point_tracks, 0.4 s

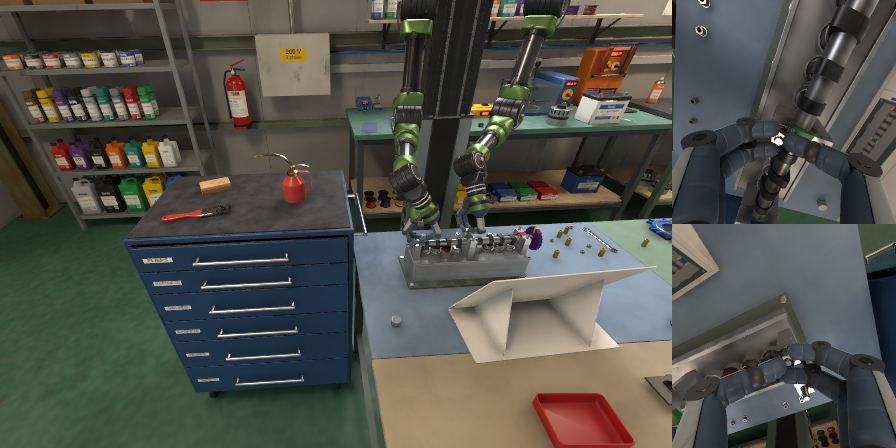R 277 61 1061, 1 84 55, -96 -14 24, 0, tips 0 -6 126, 12 12 132, -12 4 127. L 456 30 1107, 1 83 56, 32 53 -78, 2, tips 0 8 128, 12 -12 130, -12 -11 131. Base. Camera 802, -2 -83 -56
0: (423.6, 210.5, 0.995)
1: (421.6, 242.0, 1.058)
2: (415.4, 241.1, 1.063)
3: (0.000, -0.006, 0.126)
4: (0.012, 0.012, 0.132)
5: (-0.012, 0.004, 0.127)
10: (475.2, 201.6, 1.040)
11: (469.1, 233.4, 1.098)
12: (464.9, 229.8, 1.116)
13: (0.000, 0.008, 0.128)
14: (0.012, -0.012, 0.130)
15: (-0.012, -0.011, 0.131)
base: (0.000, 0.000, 0.000)

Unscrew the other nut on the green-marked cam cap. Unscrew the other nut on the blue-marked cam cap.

0: (422.5, 210.2, 0.999)
1: (419.7, 239.8, 1.071)
2: (415.9, 242.2, 1.061)
3: (0.000, -0.002, 0.125)
4: (0.012, 0.000, 0.124)
5: (-0.012, 0.003, 0.128)
10: (475.2, 200.8, 1.043)
11: (470.3, 231.1, 1.109)
12: (464.3, 230.6, 1.112)
13: (0.000, 0.001, 0.123)
14: (0.012, -0.006, 0.127)
15: (-0.012, -0.004, 0.126)
